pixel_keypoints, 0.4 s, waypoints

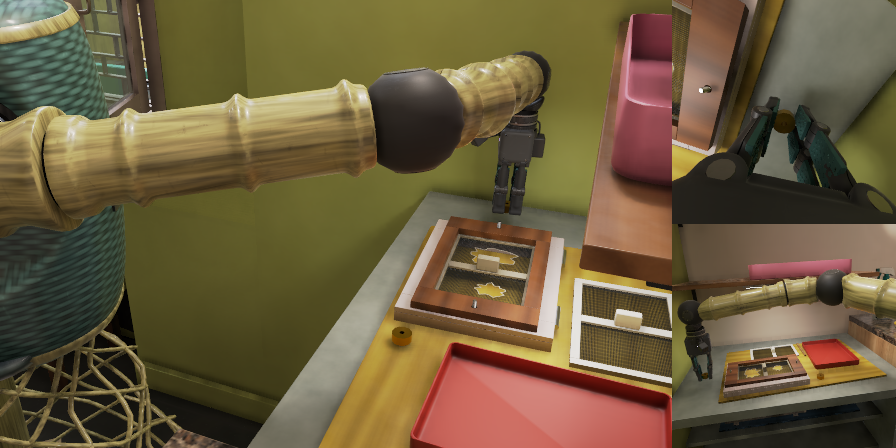R 318 -43 1217, -1 90 44, 21 -43 88, 23. Camera 564, 0 -89 -45

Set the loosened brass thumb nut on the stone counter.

R674398513666498507666477519
